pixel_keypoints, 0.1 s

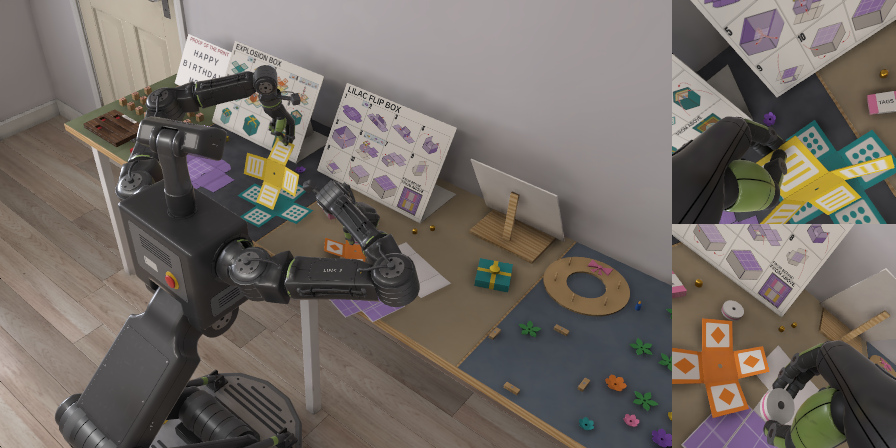R 56 32 1853, 1 77 64, 69 -47 55, 28, tips 15 26 124, 24 69 125, 6 68 125, -10 43 56, -22 42 51. L -172 -230 2110, -23 92 30, -55 13 -83, 0, tips 23 -70 106, 25 -76 126, 7 -75 127, -10 -40 66, -22 -39 60. Base. Camera 1340, -1 -78 -63

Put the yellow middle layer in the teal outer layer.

R521463500516521502524512498t501509498i499495499m500496499r500500500l500500500 L453332507442390505448390508t503487487i499512498m499507499r500500500l500500500
